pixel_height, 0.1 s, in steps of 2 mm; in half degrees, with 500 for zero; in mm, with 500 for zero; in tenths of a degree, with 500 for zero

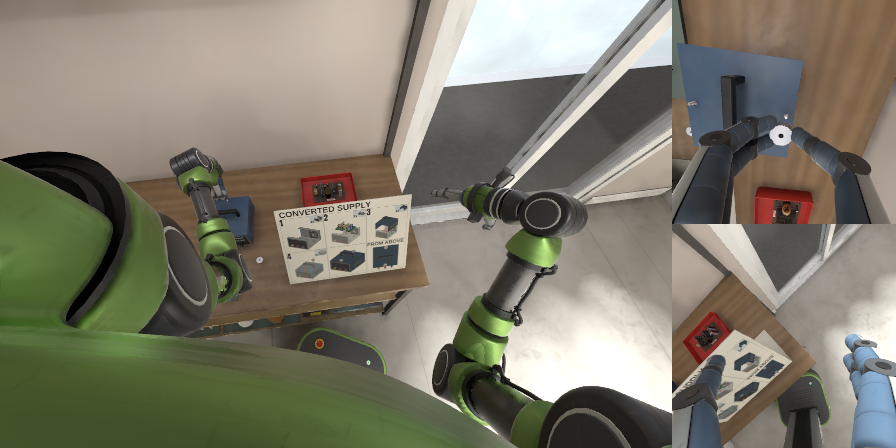R 315 585 345, 9 91 42, 86 14 -49, 126, tips 0 -75 146, 12 74 147, -12 74 147. L -408 815 545, 0 100 -3, -15 3 99, 14, tips 0 15 144, 12 -16 146, -12 -17 146. Base. Camera 1824, 0 89 46, 100 0 0

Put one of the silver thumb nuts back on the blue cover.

R461207619i500500500m500500500 L222193496500499500486t500490496i500508497m500508497 B500500500
